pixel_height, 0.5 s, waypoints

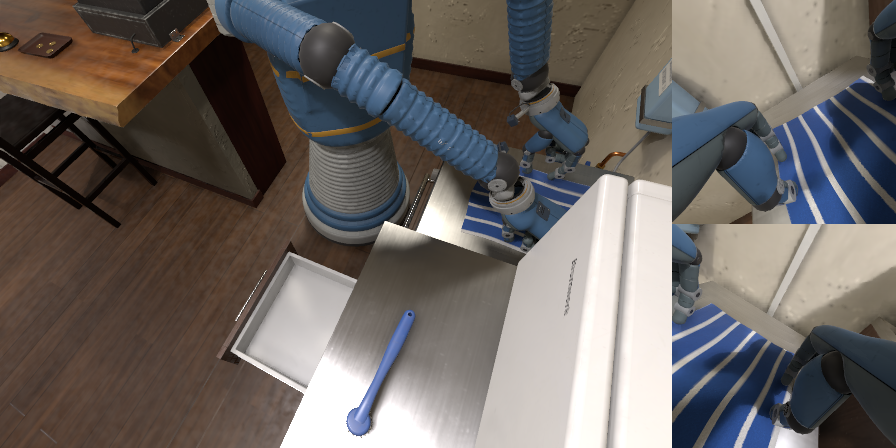R 424 839 399, 3 100 3, 90 -1 -44, 24, tips 27 40 198, 28 110 200, 11 70 120, -19 65 106. L 540 839 634, -1 100 -4, -90 1 44, 24, tips 26 -40 198, 27 -109 200, 11 -70 120, -18 -65 106. Camera 1109, -10 86 50, 99 11 0

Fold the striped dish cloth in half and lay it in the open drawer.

R523240266500500499486t500509500i501490500m500500500r500500500 L540170266500500499490t500494500i501508500m500500500r500500500
